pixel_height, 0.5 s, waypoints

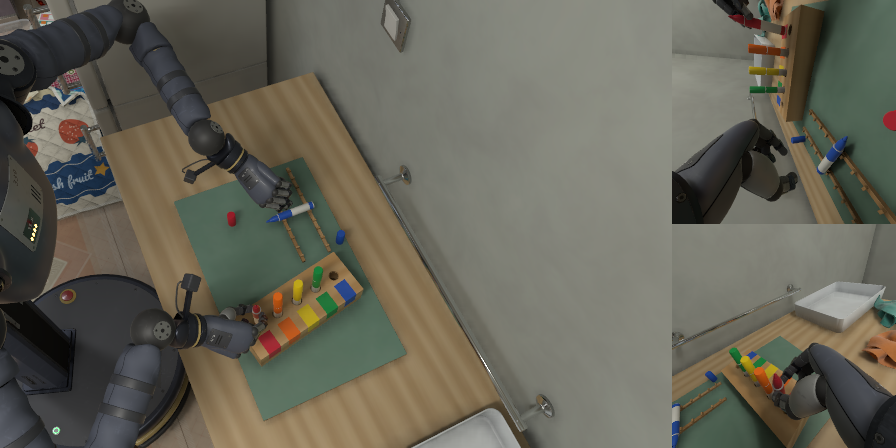R -59 1138 392, 33 70 63, 87 3 -50, 5, tips 15 33 124, 16 60 125, 7 45 63, -10 43 55, -22 42 51. L -15 1178 685, 63 71 30, -44 0 90, 16, tips 15 -25 124, 15 -69 125, 6 -43 74, -10 -40 66, -21 -39 60. Base. Camera 1302, 8 88 46, 100 -9 0

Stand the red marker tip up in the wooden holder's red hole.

R255315149491500502495t501514495i502486495m500500500r500500500l501499501 L283194123500500500499t500500500i500501500m500500500l500500500 B500500500
